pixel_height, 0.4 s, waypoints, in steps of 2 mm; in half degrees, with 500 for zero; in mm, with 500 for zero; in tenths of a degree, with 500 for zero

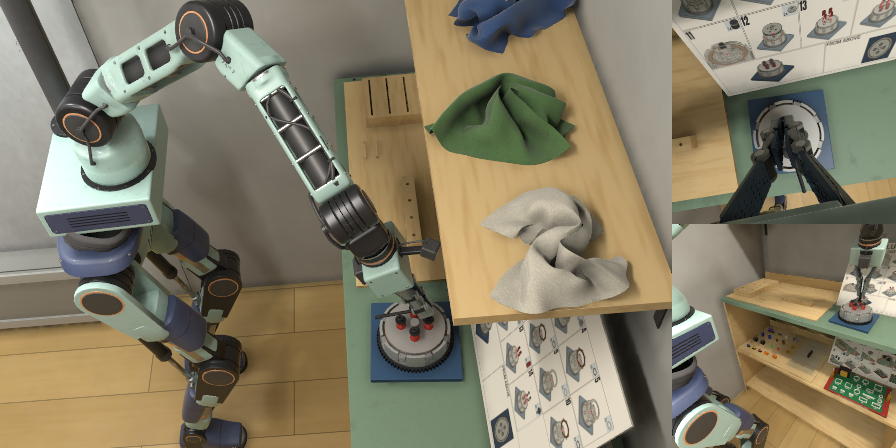R 41 1125 730, 37 93 3, 8 0 -100, 4. Base. Camera 2109, -7 77 63, 100 9 0

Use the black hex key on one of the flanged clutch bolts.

R422305493500477501496 B500500500
